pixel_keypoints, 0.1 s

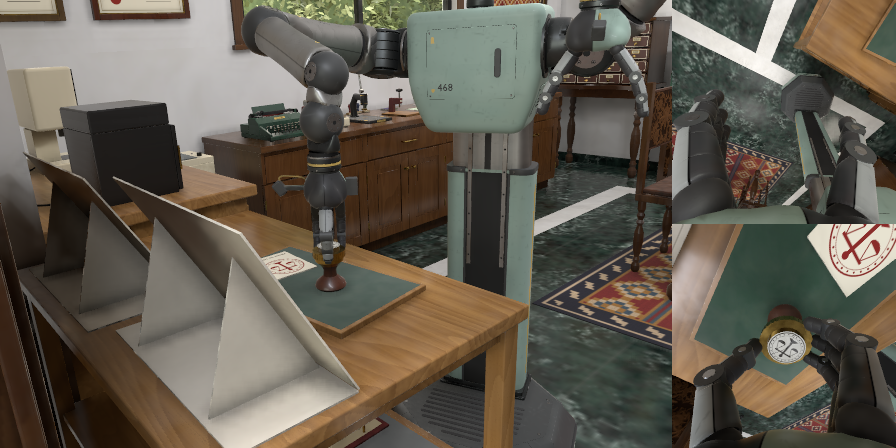R -13 44 1042, 5 95 31, 3 -32 95, 55, tips 0 -34 144, 23 30 146, 0 38 147, -23 29 146. L 415 -193 914, 6 95 30, -89 -9 45, 126, tips 0 76 145, 23 -74 147, 0 -74 147, -23 -74 147. Base. Camera 447, -6 -95 -30

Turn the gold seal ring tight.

R487443502483545513500528492t500528492i500489498m500478496r500489498 L759206500706322500803322500 B500500500
